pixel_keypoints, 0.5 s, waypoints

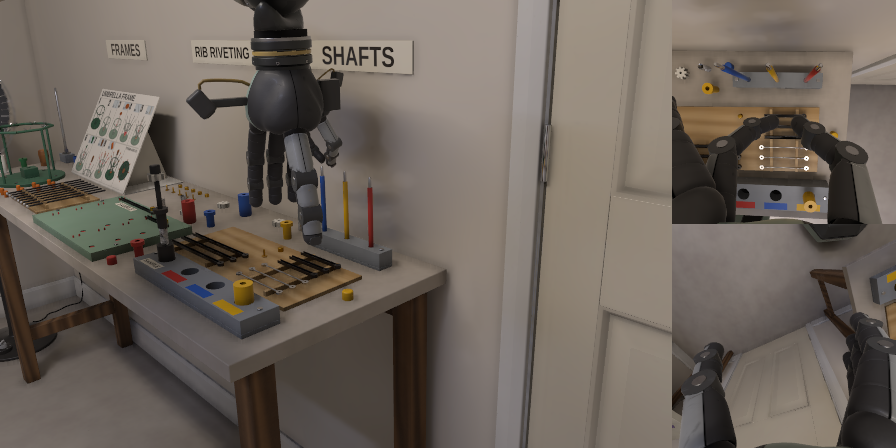R -48 -17 661, 4 95 32, -33 -29 90, 126, tips 0 -75 145, 23 74 147, 0 74 147, -23 74 147. L -21 -124 1145, 29 78 56, 62 29 -73, 12, tips 0 17 144, 23 -102 130, 0 -13 145, -23 -102 130. Base. Camera 465, -4 -95 -32

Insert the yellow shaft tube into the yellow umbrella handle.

R448305500475504500438450500 L492315560517398554504392558t500503501i500499499m500495502r500499499 B500500500
